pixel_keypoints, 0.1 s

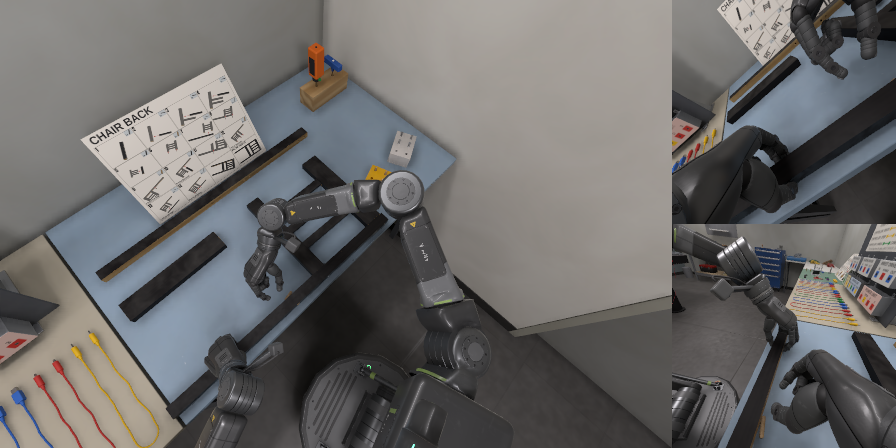R -168 181 854, 26 72 64, -77 56 -32, 11, tips 15 29 124, 15 66 126, 6 44 74, -10 40 66, -21 39 60. L -261 337 836, -6 43 90, 70 67 -27, 26, tips 14 -25 124, 23 -67 125, 6 -67 125, -10 -40 61, -21 -39 56. Base. Camera 930, 7 -42 -90

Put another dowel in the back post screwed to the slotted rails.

R418556500t500500500i500500500m500500500r500500500l500500500 L385677505401690507393676502t503472490i499512496m500513495r500500498l500500498 B500500500
